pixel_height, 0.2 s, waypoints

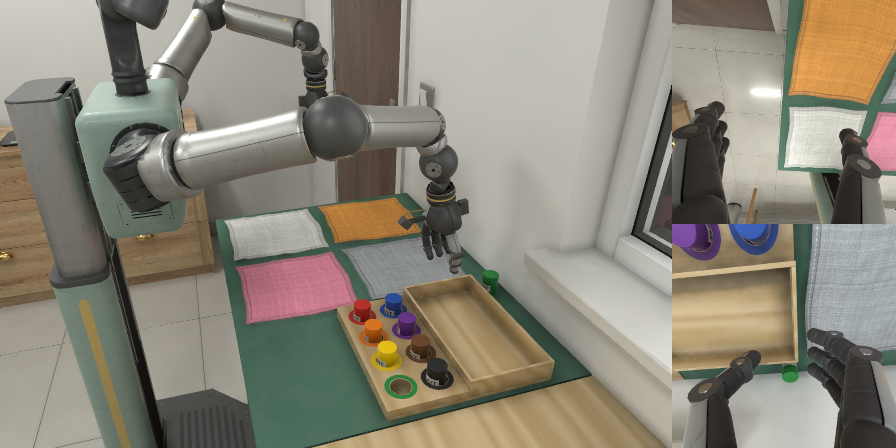R 231 602 985, 15 99 5, -27 0 96, 54, tips 0 -36 145, 23 35 147, 0 35 147, -23 35 146. L -66 494 1525, 0 100 0, 27 0 -96, 126, tips 0 76 145, 23 -74 147, 0 -74 147, -23 -74 147. Base. Camera 721, -1 46 89, 100 2 0

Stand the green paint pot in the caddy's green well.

R459256113501500496501t500500500i500500500m500500500r500500500 L317137227500500500500 B500500500
